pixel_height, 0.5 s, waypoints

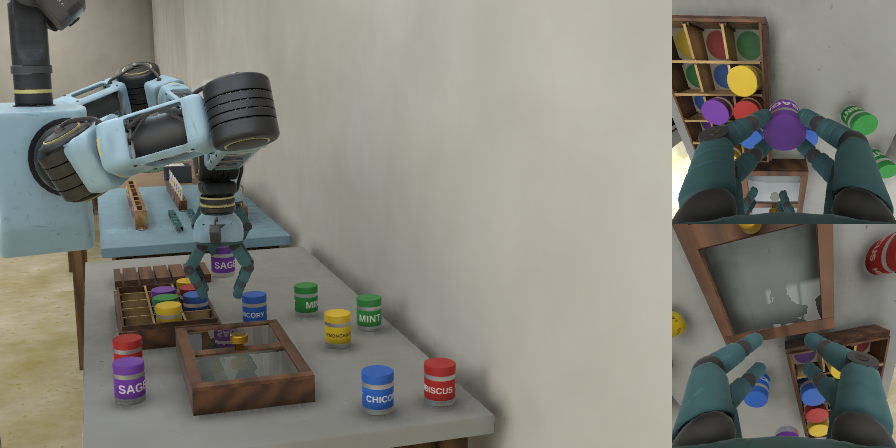R -205 394 1453, -1 100 1, -100 -1 -8, 42, tips 19 -30 131, 19 29 131, -19 29 131, -19 -29 131. L -224 359 1640, 1 100 0, 96 -1 27, 26, tips 19 21 130, 19 -21 131, -19 -20 131, -19 22 131. Base. Camera 502, 0 19 98, 100 1 0

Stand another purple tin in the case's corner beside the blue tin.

R291310107499528500500t500500500i500501500m500501500r500499500 L197266133500500500485t500489497i500517494m500516494r500483494
